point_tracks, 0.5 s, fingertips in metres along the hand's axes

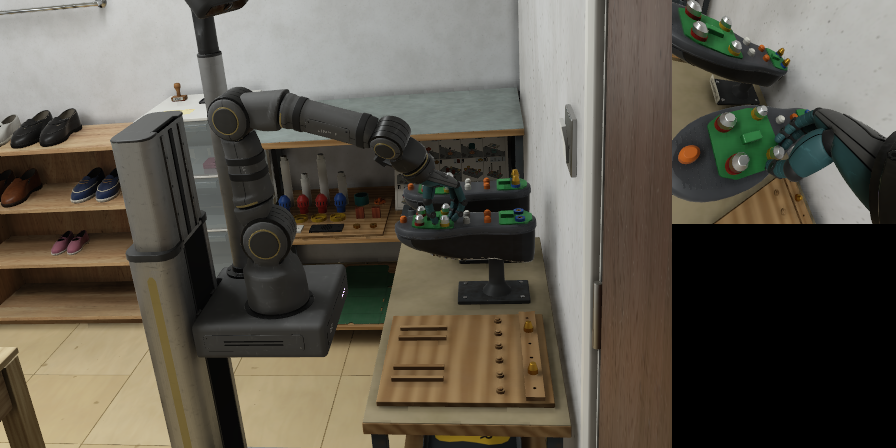R 213 -14 1559, 11 92 38, 93 -23 30, 25, tips 13 20 104, 20 58 106, 5 58 105. Base. Camera 790, -11 -92 -38
0: (439.5, 158.3, 1.514)
1: (432.7, 218.7, 1.552)
2: (453.1, 213.5, 1.566)
3 thumb: (0.013, 0.020, 0.104)
4 index: (0.020, 0.058, 0.106)
5 middle: (0.005, 0.058, 0.105)
base: (0.000, 0.000, 0.000)

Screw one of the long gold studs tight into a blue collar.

0: (465.6, 160.2, 1.455)
1: (458.0, 222.9, 1.494)
2: (478.8, 217.5, 1.508)
